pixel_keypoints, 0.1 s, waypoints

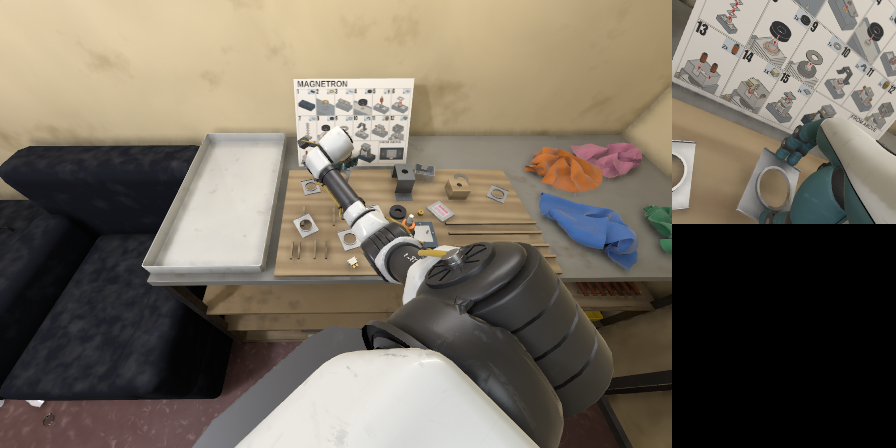R 17 -175 877, 1 58 81, 25 -79 56, 54, tips 14 13 125, 24 80 126, 7 83 125, -10 41 59, -21 41 53. Base. Head -41 53. Camera 677, 0 -60 -80

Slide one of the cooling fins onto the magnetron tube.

R505373476504428482506410475t501514498i499493499m499492498r500501498l500501499 B500500500 E504499
